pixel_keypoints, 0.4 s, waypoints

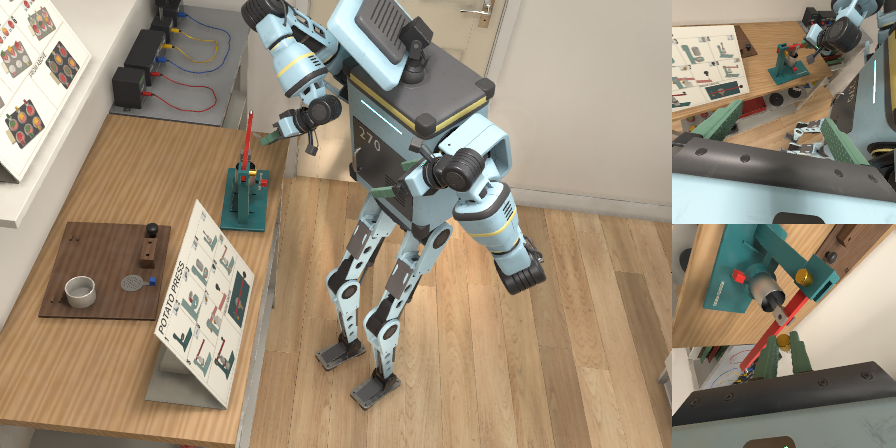R -189 -230 2037, -77 33 54, -49 22 -84, 18. L 129 -103 1689, -65 5 76, 62 -54 57, 110. Base. Camera 1533, 10 -71 -70

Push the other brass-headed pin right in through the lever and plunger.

R466360506438382504435388513 L594424500 B500500500
